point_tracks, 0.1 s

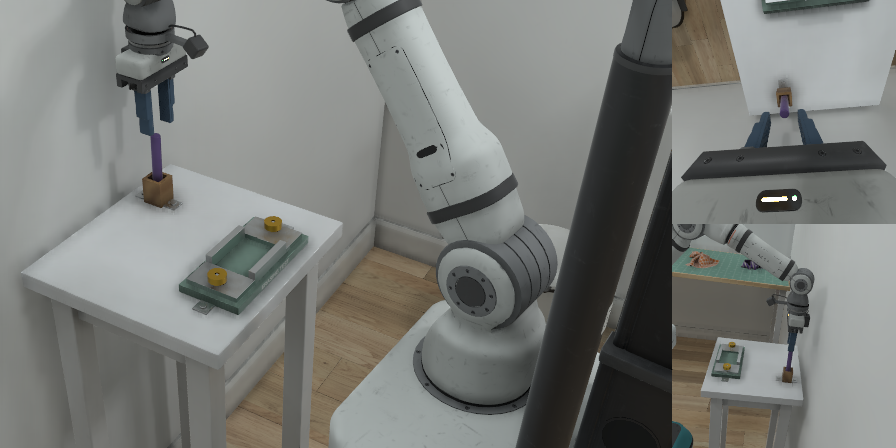R -274 -159 1350, -5 82 57, -47 49 -74, 39. Base. Camera 803, 5 -82 -57
0: (150.2, 45.9, 1.282)
1: (167.4, 111.7, 1.372)
2: (143.8, 126.9, 1.328)
base: (0.000, 0.000, 0.000)

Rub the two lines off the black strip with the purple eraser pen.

0: (147.8, 44.8, 1.283)
1: (164.5, 110.6, 1.373)
2: (140.9, 125.7, 1.329)
